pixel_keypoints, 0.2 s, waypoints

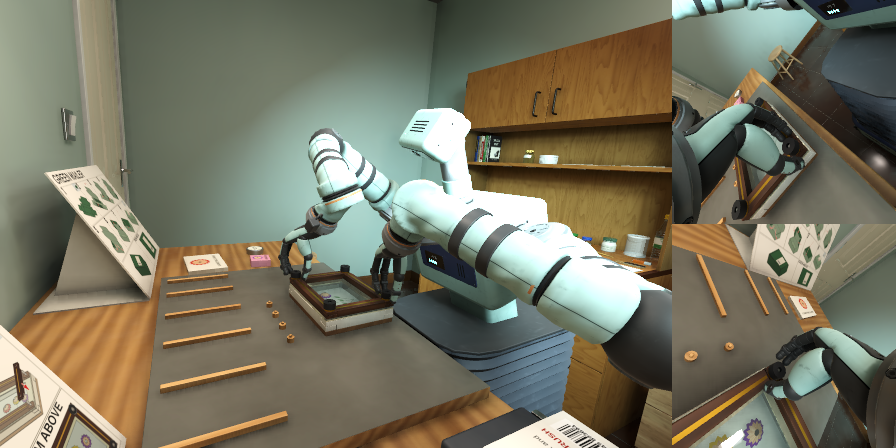R -84 101 697, -5 98 19, -79 -15 60, 34, tips 13 16 104, 20 62 106, 6 63 105. L 96 127 615, -5 98 19, 34 19 -92, 34, tips 13 -16 105, 20 -63 106, 5 -62 105. Base. Camera 1131, 5 -98 -19

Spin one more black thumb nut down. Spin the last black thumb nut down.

R461486501467573504452566497t500505500i500494500m500495500 L555506500555606508544594491t500493500i500506500m500505500 B500500500
